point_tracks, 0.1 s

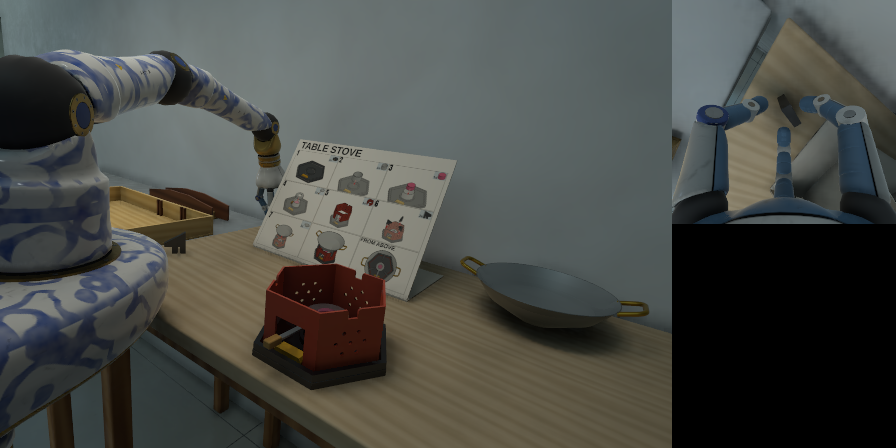R -172 -28 1141, 5 90 43, 85 18 -49, 42, tips 0 -29 146, 25 15 147, -25 14 146. Base. Camera 312, 10 -96 -24
0: (270.3, 173.6, 1.089)
1: (267.2, 211.4, 1.156)
2: (283.9, 215.0, 1.126)
3: (0.000, -0.029, 0.146)
4: (0.025, 0.015, 0.147)
5: (-0.025, 0.014, 0.146)
base: (0.000, 0.000, 0.000)

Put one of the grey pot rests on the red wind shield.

0: (270.6, 175.5, 1.091)
1: (267.6, 213.1, 1.158)
2: (284.1, 216.8, 1.128)
